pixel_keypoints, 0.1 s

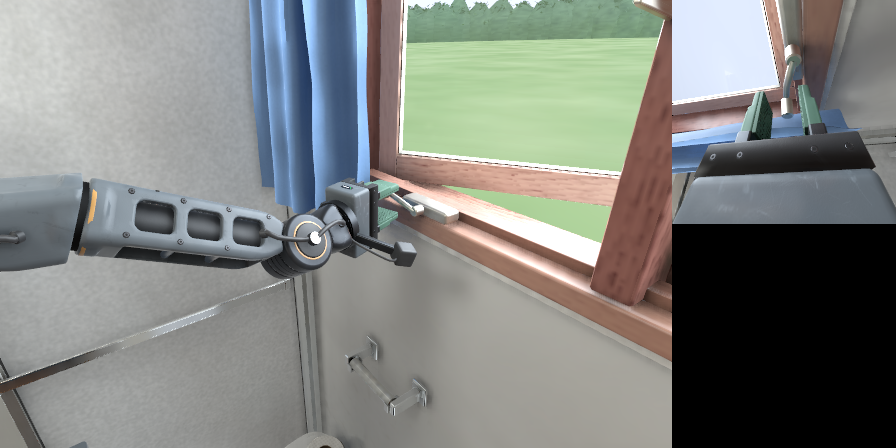R 74 -35 626, 66 -34 66, 4 90 43, 35. Camera 1587, -3 -90 -43

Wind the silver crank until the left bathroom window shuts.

R491498525542434522541482522
